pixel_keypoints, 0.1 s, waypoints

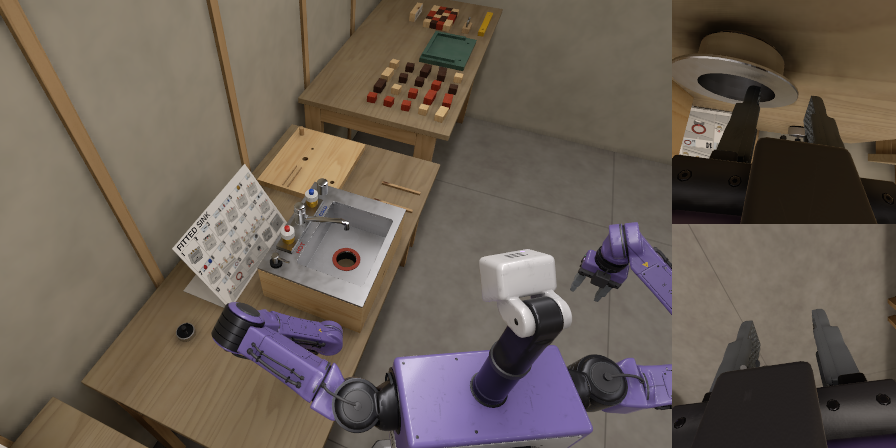R 661 175 1163, 0 66 75, -85 -40 34, 50. L -146 375 1365, -60 29 74, -40 69 -60, 42. Base. Camera 1323, 0 -65 -76

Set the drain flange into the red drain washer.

R769556500761606500734588500 L474673500451682508454674491 B500500500
